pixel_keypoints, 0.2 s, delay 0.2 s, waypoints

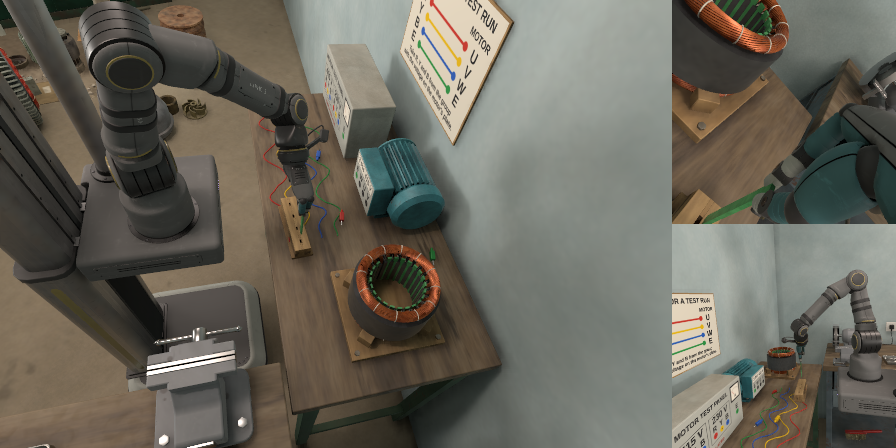R -73 -31 842, -10 60 79, 27 79 -56, 1, tips 13 27 105, 14 45 106, 5 37 58. Base. Camera 1653, 11 -58 -81

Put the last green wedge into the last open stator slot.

R470393445466453448469460454t501505499i500498499m500500501 B501500500
